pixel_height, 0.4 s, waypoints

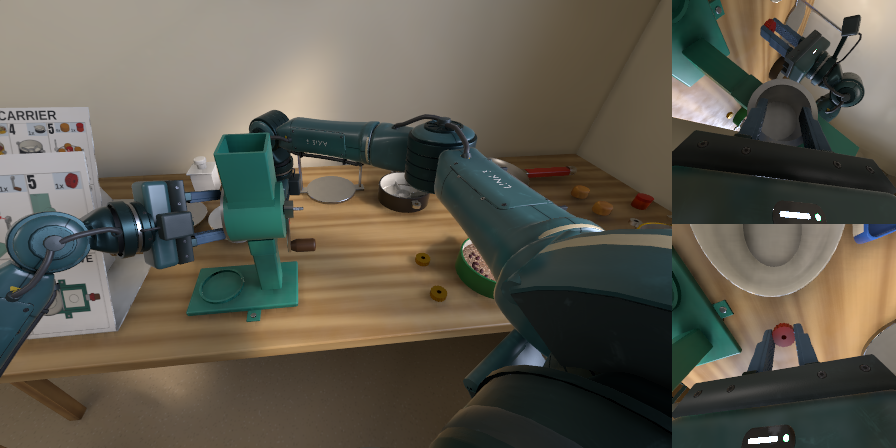R -120 416 527, -1 100 1, 0 -1 100, 27. L -167 279 373, 65 33 69, -5 -88 47, 45. Base. Head -36 39. Camera 466, 0 63 78, 100 0 0

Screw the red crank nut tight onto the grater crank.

R287196117509488522473 L229211187500500499503 B500500500
